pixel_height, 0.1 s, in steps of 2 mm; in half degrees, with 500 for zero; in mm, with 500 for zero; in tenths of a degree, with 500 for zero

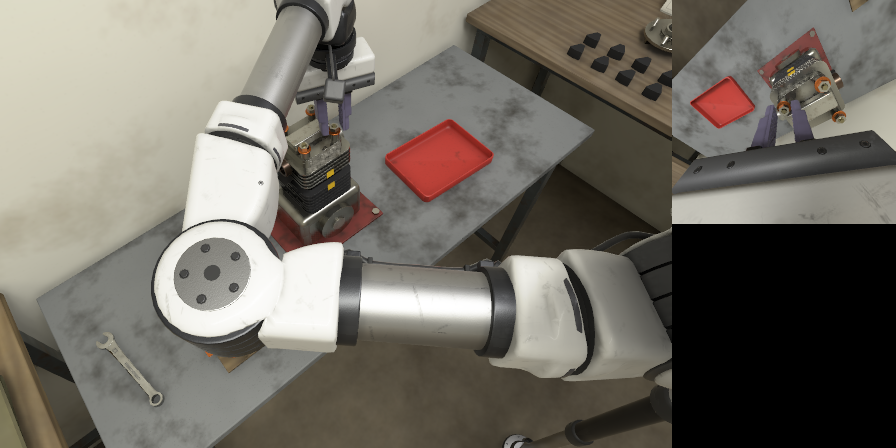R -23 481 499, 0 100 1, -95 1 -31, 21. Base. Camera 1458, -4 84 55, 100 4 0

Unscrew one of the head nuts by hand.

R333122489500513500479 B500500500
